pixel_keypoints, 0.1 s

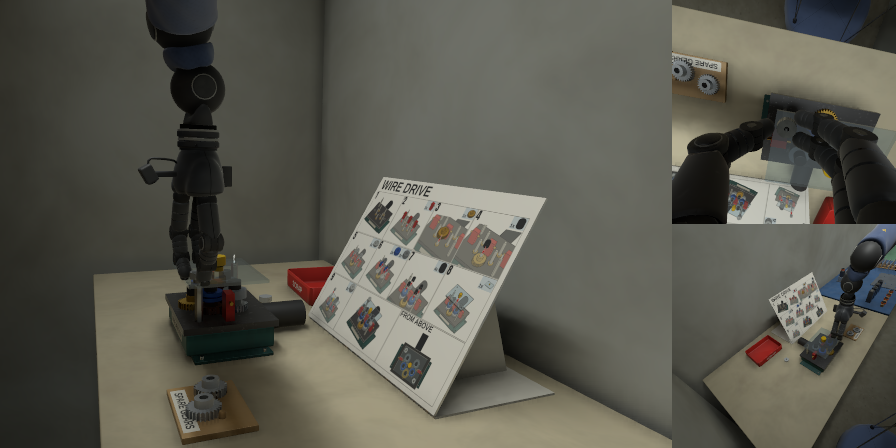R -206 66 838, -3 99 13, -52 -13 85, 23, tips 0 -24 177, 15 22 178, -15 22 178. Camera 323, 3 -99 -14

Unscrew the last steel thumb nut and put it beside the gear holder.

R362444500361568493364558506t500500500i500500500m500499500
